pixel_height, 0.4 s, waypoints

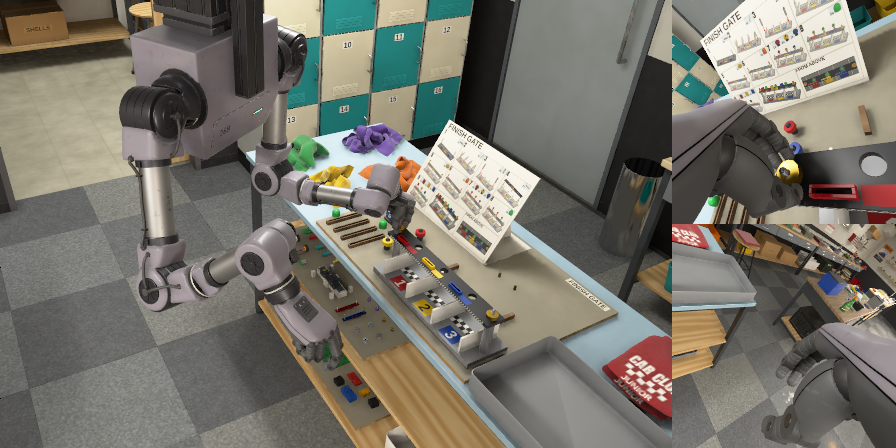R -1 879 854, 0 100 0, 87 0 -50, 43, tips 15 18 124, 23 76 125, 5 76 125, -11 40 65, -27 38 59. L 225 1038 1509, 0 100 0, -54 0 -84, 25, tips 15 -27 125, 22 -66 125, 5 -66 125, -11 -40 66, -27 -38 59. Base. Camera 1203, 2 57 82, 100 -4 0

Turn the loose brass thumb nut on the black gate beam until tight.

R314354324500500500501t500500500i500501500m500500500r500500500l500500500 L399225165499590500480t503467486i499515495m500516493r500500496l500500497 B500500500
